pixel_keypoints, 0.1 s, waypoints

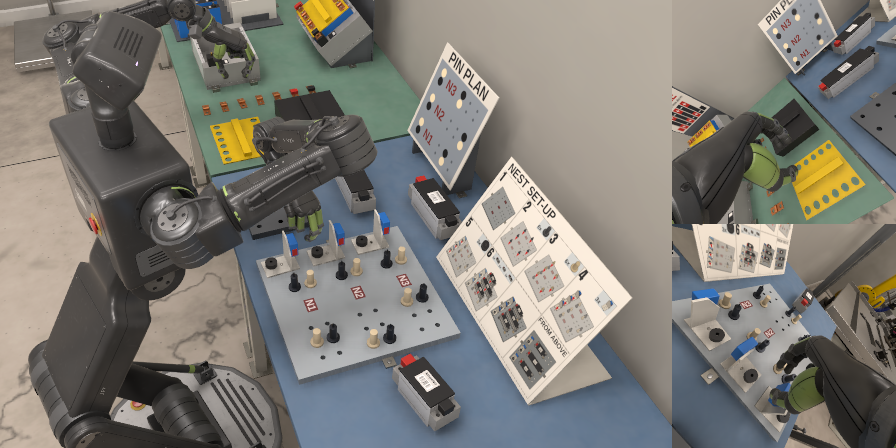R -69 10 1550, -4 74 67, 59 56 -58, 31, tips 16 24 124, 24 70 126, 6 70 126, -10 40 66, -21 39 60. L -261 -391 1804, 1 73 68, -97 17 -17, 34, tips 15 -23 124, 24 -72 125, 6 -71 125, -10 -40 66, -21 -39 59. Base. Camera 1174, 0 -73 -69

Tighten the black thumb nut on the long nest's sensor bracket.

R479459520470511519490528522t500500500i500500500m500500500r500500500l500500500 L394210499388275499411271500t500501500i500500500m500500500r500500500l500500500 B500500500
